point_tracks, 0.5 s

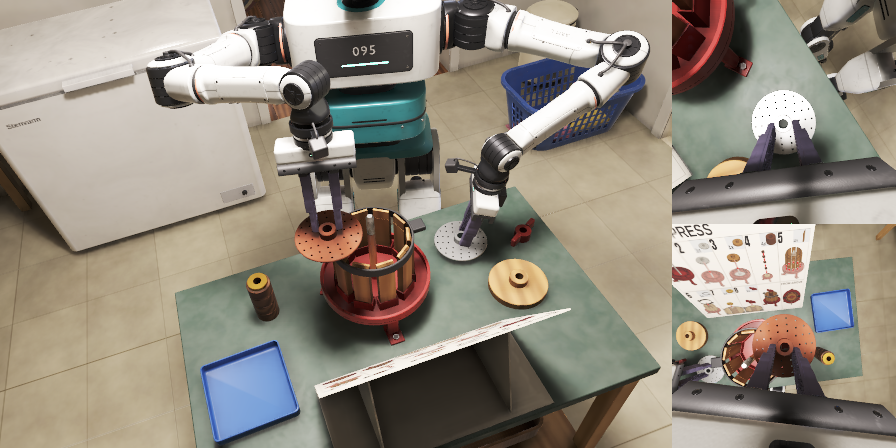R -17 -3 981, 12 80 59, -99 11 5, 31. L 304 25 1285, -10 65 76, 13 -75 65, 32. Base. Camera 1035, -11 -67 -74
0: (316.5, 163.2, 0.910)
1: (339.7, 219.5, 0.979)
2: (311.6, 222.6, 0.982)
10: (479.7, 199.0, 1.194)
11: (464.3, 225.5, 1.302)
12: (464.8, 242.2, 1.268)
base: (0.000, 0.000, 0.000)

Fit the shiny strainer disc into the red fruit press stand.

0: (279.4, 219.8, 0.931)
1: (301.9, 271.5, 1.001)
2: (279.7, 273.7, 1.003)
10: (484.1, 160.4, 1.110)
11: (467.1, 193.9, 1.214)
12: (467.7, 207.3, 1.188)
